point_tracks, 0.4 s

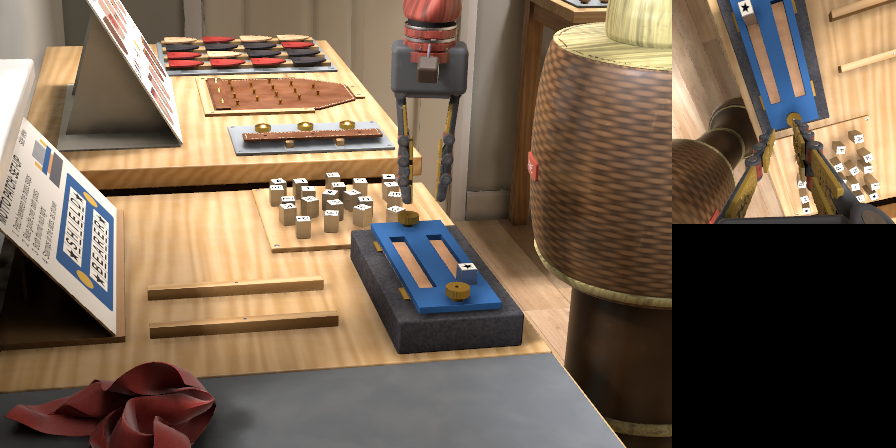R 112 -51 1418, -1 94 35, -100 -3 5, 28. Camera 555, 1 -93 -36
0: (427.1, 90.2, 1.375)
1: (442.5, 183.4, 1.417)
2: (404.1, 182.3, 1.419)

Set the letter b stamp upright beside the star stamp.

0: (407.5, 71.8, 1.466)
1: (422.3, 160.4, 1.505)
2: (386.5, 158.0, 1.513)
